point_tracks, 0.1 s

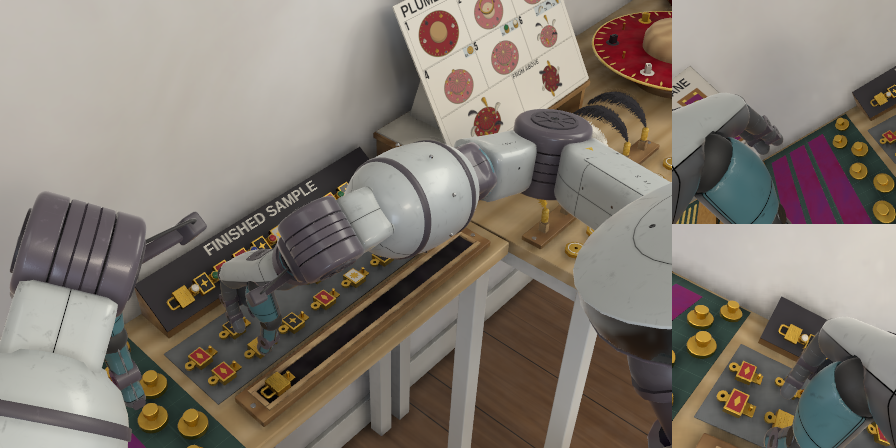R -122 155 1135, -4 81 58, -68 -45 58, 21, tips 21 29 153, 22 87 155, 9 54 92. L -251 134 808, 5 76 64, 73 42 -55, 119, tips 22 14 152, 30 -130 154, 6 -130 154. Base. Camera 1689, -5 -76 -64
0: (248.7, 265.6, 1.066)
1: (259.4, 338.5, 1.123)
2: (241.8, 323.4, 1.147)
3: (0.021, 0.029, 0.153)
4: (0.022, 0.087, 0.155)
5: (0.009, 0.054, 0.092)
10: (58.1, 268.7, 0.731)
11: (129.6, 390.0, 0.770)
12: (54.1, 320.9, 0.846)
13: (0.022, 0.014, 0.152)
14: (0.030, -0.130, 0.154)
15: (0.006, -0.130, 0.154)
base: (0.000, 0.000, 0.000)

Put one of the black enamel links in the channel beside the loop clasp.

0: (235.0, 248.3, 1.101)
1: (245.7, 319.9, 1.158)
2: (229.2, 305.4, 1.183)
5: (0.009, 0.054, 0.093)
10: (57.8, 268.5, 0.731)
11: (129.4, 389.8, 0.770)
12: (53.9, 320.7, 0.846)
